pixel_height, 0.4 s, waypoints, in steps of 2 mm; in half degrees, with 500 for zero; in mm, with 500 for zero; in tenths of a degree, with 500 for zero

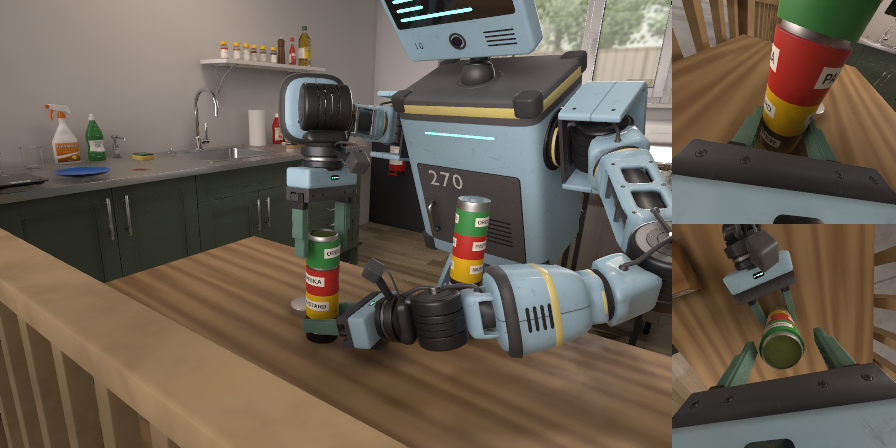R -18 223 646, -1 100 -9, -65 -8 -75, 80. L -17 353 649, -80 29 53, 55 -1 84, 53. Base. Camera 1236, 1 28 96, 100 -2 0

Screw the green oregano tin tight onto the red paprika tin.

R321242507513409503500 L321320438500500499488
